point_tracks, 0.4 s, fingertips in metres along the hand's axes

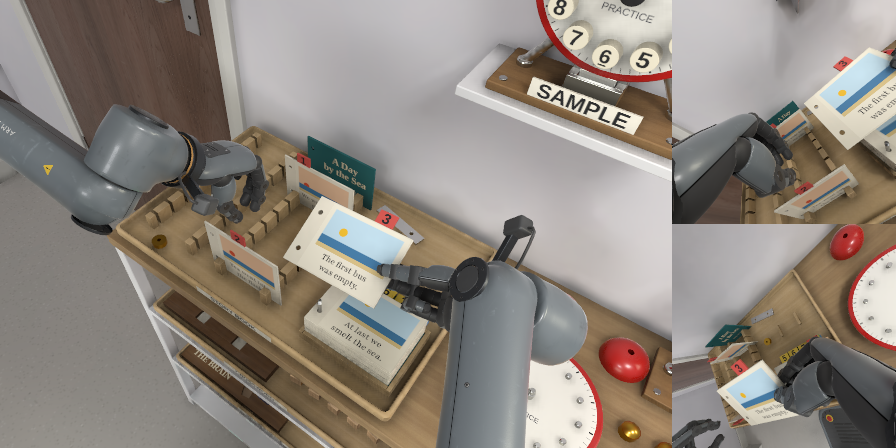R 71 64 679, -86 -24 45, 37 31 88, 0, tips 17 40 122, 24 53 125, 6 52 124, -14 42 57. L -132 -24 738, 2 61 79, -58 65 -49, 12, tips 17 -33 123, 25 -61 125, 6 -61 124, -13 -40 67. Base. Camera 727, 2 -66 -75
0: (479.4, 298.9, 0.625)
1: (387.0, 269.7, 0.671)
2: (391.3, 273.1, 0.688)
3 thumb: (0.017, 0.040, 0.122)
4 index: (0.024, 0.053, 0.125)
5 middle: (0.006, 0.052, 0.124)
6 ring: (-0.014, 0.042, 0.057)
10: (226.4, 144.9, 0.643)
11: (234.7, 213.7, 0.730)
12: (249.9, 199.4, 0.745)
13 thumb: (0.017, -0.033, 0.123)
14 index: (0.025, -0.061, 0.125)
15 middle: (0.006, -0.061, 0.124)
16 ring: (-0.013, -0.040, 0.067)
base: (0.000, 0.000, 0.000)

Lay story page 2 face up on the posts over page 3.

0: (496.8, 325.3, 0.626)
1: (403.0, 295.1, 0.671)
2: (405.4, 301.6, 0.687)
3 thumb: (0.021, 0.068, 0.108)
4 index: (0.023, 0.036, 0.116)
5 middle: (0.006, 0.037, 0.115)
6 ring: (-0.013, 0.042, 0.057)
10: (219.6, 164.3, 0.660)
11: (230.0, 227.3, 0.750)
12: (244.8, 212.6, 0.765)
13 thumb: (0.017, -0.032, 0.123)
14 index: (0.024, -0.062, 0.125)
